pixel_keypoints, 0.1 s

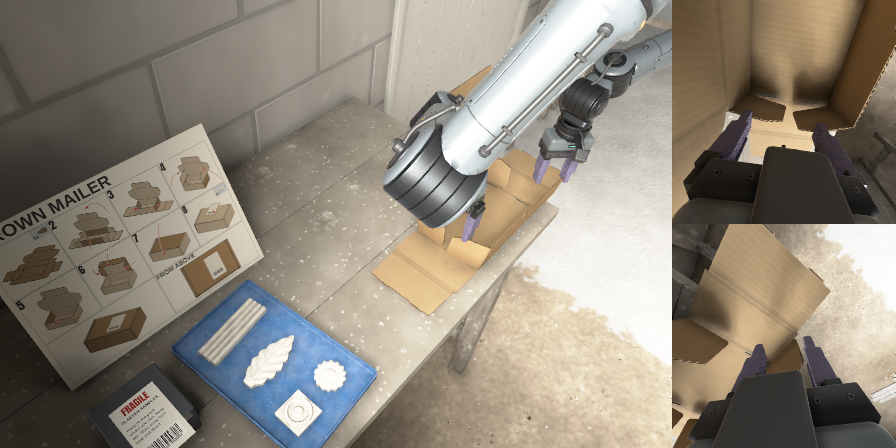R 500 -112 1195, -2 67 74, 100 -4 7, 54. L 228 -6 1042, -2 67 74, 70 54 -47, 88. Base. Camera 1630, 3 -67 -74

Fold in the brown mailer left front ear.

R737374488701434491734437486 L624436504635523502591478505 B500500500
